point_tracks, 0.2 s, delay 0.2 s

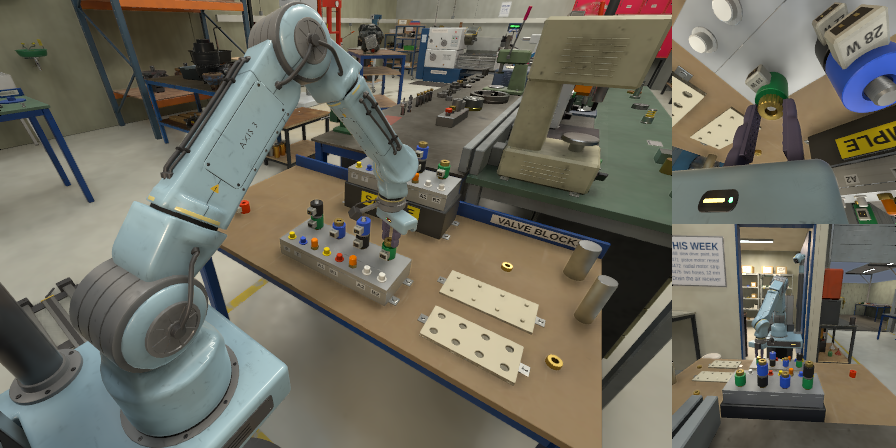R 131 31 781, 0 83 55, -50 -48 72, 27. Base. Camera 572, 0 -84 -55
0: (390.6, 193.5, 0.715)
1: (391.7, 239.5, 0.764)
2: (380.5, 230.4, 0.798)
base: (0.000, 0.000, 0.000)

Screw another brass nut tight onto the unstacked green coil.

0: (395.2, 194.5, 0.715)
1: (389.4, 238.0, 0.773)
2: (391.2, 233.8, 0.789)
